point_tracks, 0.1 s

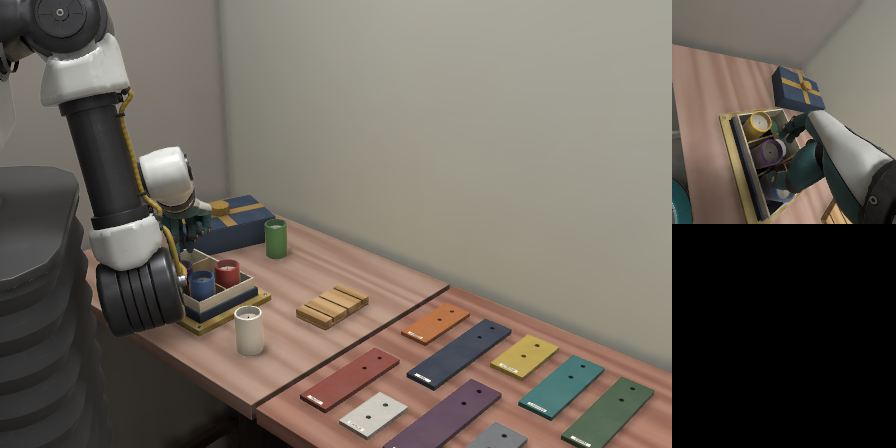R -275 54 1448, 0 91 42, 3 -42 91, 54, tips 15 12 124, 24 81 126, 6 81 125, -10 40 63, -22 40 57. Base. Camera 758, 0 -91 -42
0: (174.6, 190.7, 1.398)
1: (175.8, 262.8, 1.414)
2: (184.2, 243.9, 1.482)
3: (0.015, 0.012, 0.124)
4: (0.024, 0.081, 0.126)
5: (0.006, 0.081, 0.125)
6: (-0.010, 0.040, 0.063)
7: (-0.022, 0.040, 0.057)
base: (0.000, 0.000, 0.000)

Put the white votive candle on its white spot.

0: (181.9, 189.4, 1.375)
1: (179.3, 262.7, 1.391)
2: (194.7, 243.4, 1.459)
3: (0.015, 0.011, 0.124)
4: (0.024, 0.082, 0.126)
5: (0.006, 0.082, 0.125)
6: (-0.010, 0.040, 0.065)
7: (-0.021, 0.040, 0.059)
